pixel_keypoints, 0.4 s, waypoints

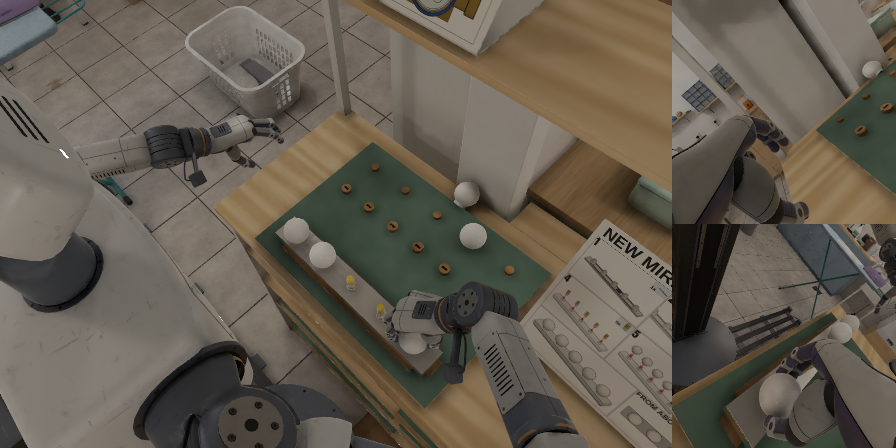R 143 211 958, 12 52 85, -92 -27 29, 46, tips 15 16 124, 24 77 126, 6 78 125, -10 42 56, -22 41 52. L -161 -164 1162, 51 23 83, -71 65 25, 71, tips 15 -4 124, 23 -90 125, 6 -90 125, -10 -40 66, -21 -39 60. Base. Camera 1022, -12 -51 -85

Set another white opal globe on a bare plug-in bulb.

R576633501583687498568652505t501516498i499491499m500492498r500499500l501499501 L391358500413411501443366500t500501500r500500500l500500500 B500500500
